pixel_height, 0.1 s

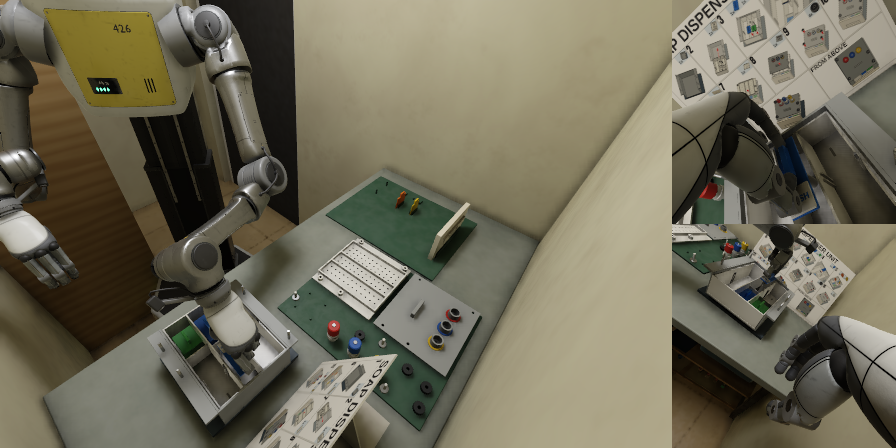R -567 574 437, 7 100 -5, 78 -9 -62, 33, tips 14 26 135, 25 75 135, 6 76 135, -11 76 131. L -162 642 285, -1 100 0, -74 -1 68, 19, tips 16 -26 122, 18 -74 124, 7 -49 67, -11 -47 60. Base. Camera 752, 4 67 74, 100 -6 0

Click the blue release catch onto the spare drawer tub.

R063270177500500500501t500500500i500500500m500500500r500500500 L238357108499500500485t501486496i502515495m500500500r500501500 B500500500
